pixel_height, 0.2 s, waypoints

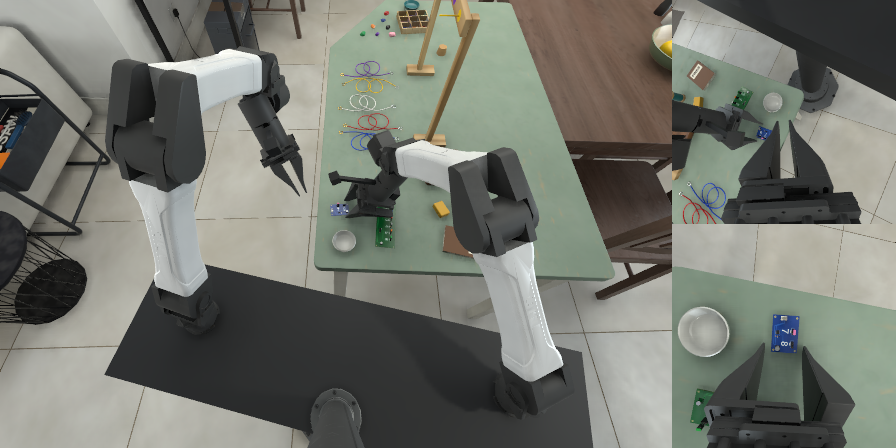R 33 711 409, -35 94 -2, -5 0 100, 50. L -75 538 352, 38 82 -44, -88 16 -45, 13. Camera 726, 0 89 45, 100 0 0

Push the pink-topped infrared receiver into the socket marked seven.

R347196078499500500500 L299188188501500501501
